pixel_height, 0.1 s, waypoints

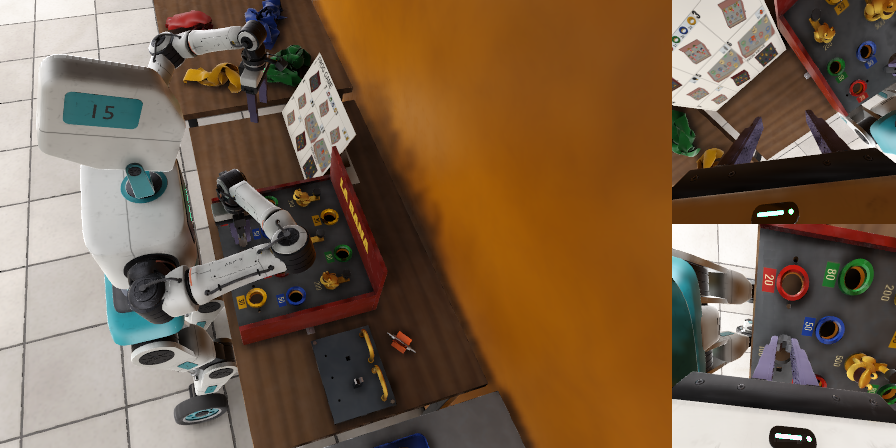R -205 1256 781, 0 100 0, 96 0 30, 23. L -173 1071 1138, 0 100 0, -22 0 -98, 80. Base. Camera 1400, 5 83 56, 100 -6 0

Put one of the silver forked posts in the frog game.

R241238140500500500477 L258108328500500500500 B500500500
